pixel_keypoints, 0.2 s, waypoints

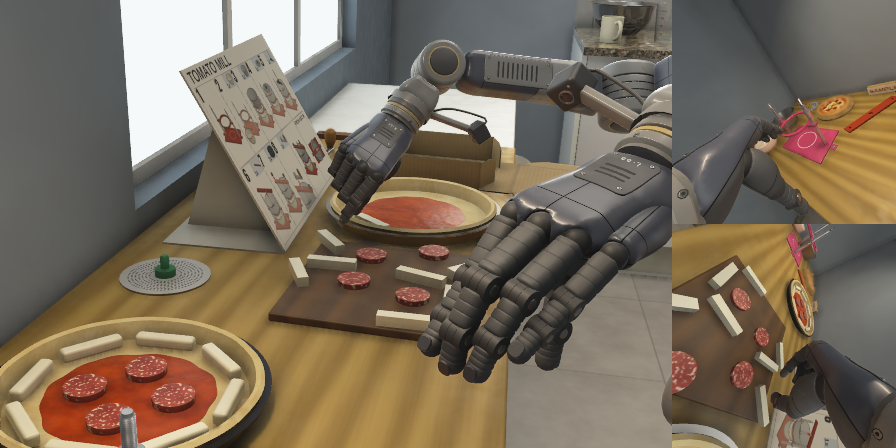R 23 -19 1151, -44 78 45, -39 29 -88, 14, tips 15 27 125, 15 68 126, 7 44 74, -10 40 66, -21 39 60. L 98 74 487, -38 91 15, 68 17 71, 96, tips 15 12 123, 21 -106 124, 4 -106 125, -13 -107 122, -28 -104 102. Base. Camera 1322, 2 -94 -35

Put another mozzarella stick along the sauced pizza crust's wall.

R548395476511497476503511471t500500499i500500500m500500500r500500500l500500500 L748407500710690500606674500 B500500500
